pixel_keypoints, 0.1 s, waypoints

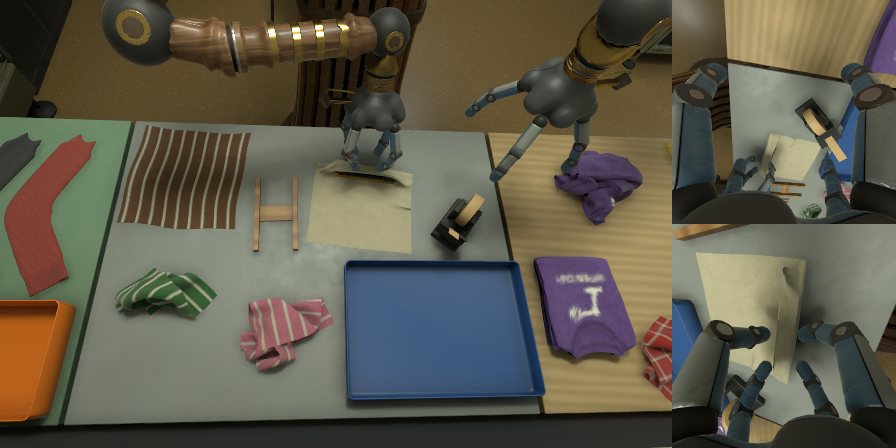R 76 -163 867, -6 66 74, 69 -51 52, 61, tips 0 -41 179, 40 0 179, 0 41 179, -41 0 179. L 379 -179 739, -7 37 93, 82 55 -16, 195, tips 0 110 179, 110 0 179, 0 -110 179, -110 0 179. Base. Camera 800, 7 -37 -93

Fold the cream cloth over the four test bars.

R537329502515410494545381511t500483500i517500500m500517500r483500500 L718309501t500500500i500500500m500500500r500500499 B500499500
